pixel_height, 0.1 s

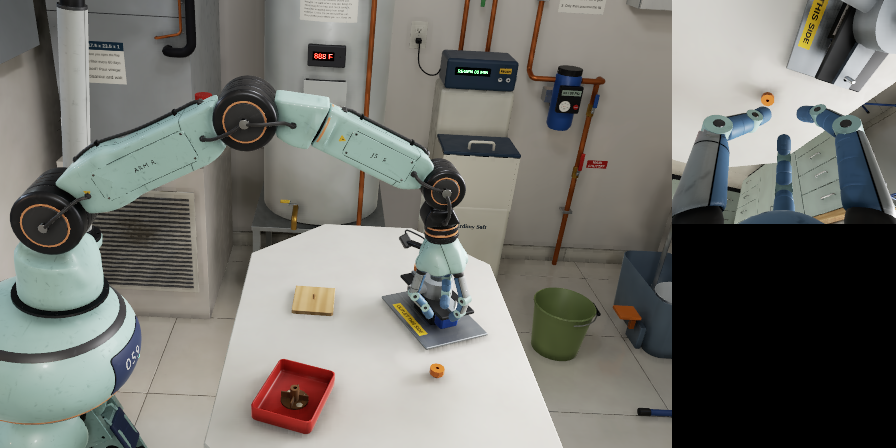R 235 680 1005, 13 99 -5, 97 -12 20, 35, tips 0 -25 147, 22 12 147, -22 13 147. Base. Camera 807, 2 45 89, 100 -5 0

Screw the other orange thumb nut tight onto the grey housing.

R443328101493477518500t500501500i500500500m500500500 B500500500
